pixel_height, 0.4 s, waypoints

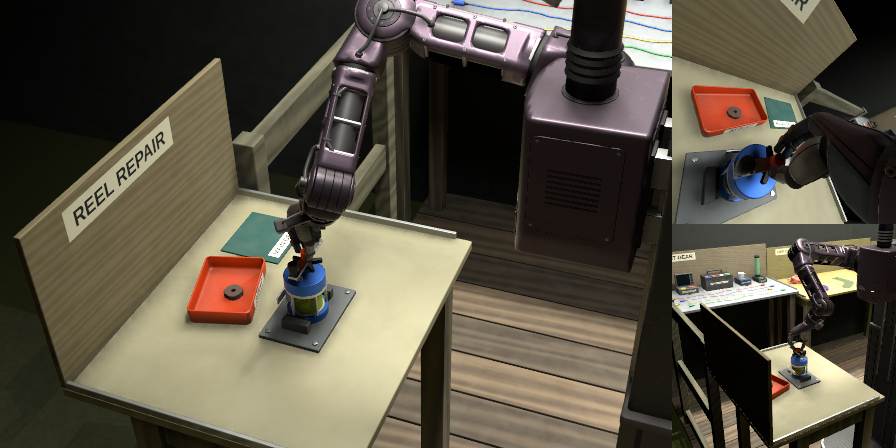R -103 943 1216, 0 100 0, -40 0 91, 16, tips 13 25 105, 20 52 105, 5 54 106, -8 33 50, -18 33 46. Base. Camera 1075, -3 59 81, 100 6 0

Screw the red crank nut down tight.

R305250132499396500508t500497500i500505500m500503500r500501505l501499502 B500500500
